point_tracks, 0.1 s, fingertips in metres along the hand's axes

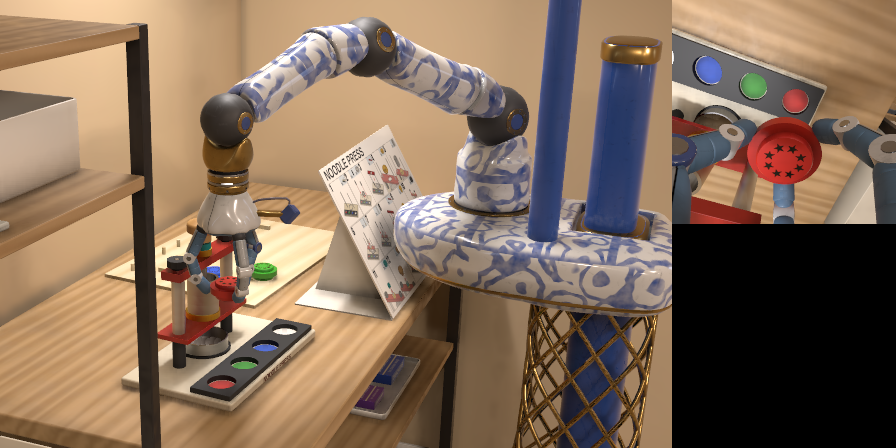R -157 91 1468, -2 95 32, -55 26 -79, 50, tips 0 -32 147, 28 16 146, -30 17 146. Base. Camera 725, 3 -95 -31
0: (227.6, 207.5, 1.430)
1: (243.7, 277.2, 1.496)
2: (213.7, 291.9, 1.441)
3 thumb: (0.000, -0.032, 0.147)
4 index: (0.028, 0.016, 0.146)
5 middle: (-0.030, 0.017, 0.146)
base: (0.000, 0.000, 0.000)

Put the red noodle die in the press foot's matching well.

0: (223.1, 242.4, 1.435)
1: (235.9, 312.3, 1.495)
2: (211.9, 324.5, 1.451)
3 thumb: (0.000, -0.022, 0.144)
4 index: (0.014, 0.009, 0.141)
5 middle: (-0.015, 0.010, 0.141)
